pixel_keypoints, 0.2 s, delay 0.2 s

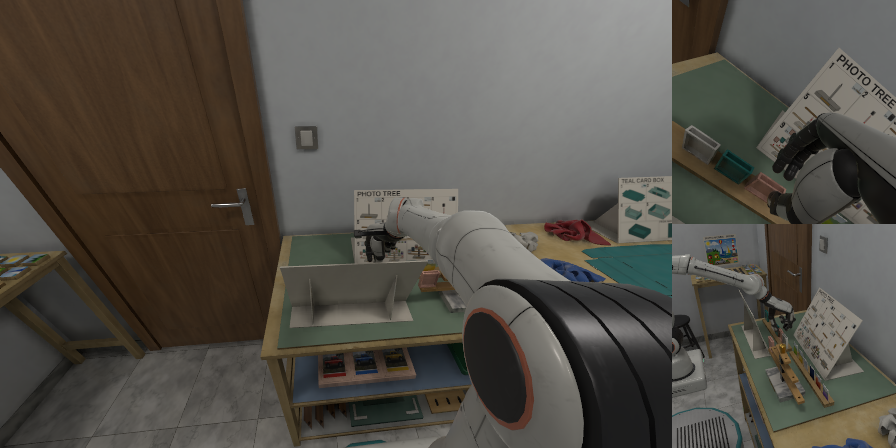R 136 131 782, 1 85 53, -9 -53 85, 26, tips 21 43 176, 33 90 178, 9 90 178, -14 57 93, -31 55 85. Base. Camera 635, 0 -85 -53

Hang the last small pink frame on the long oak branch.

R538519513536566518534555507t500504500i500492500m500494500r500500500l501500499 B500500500
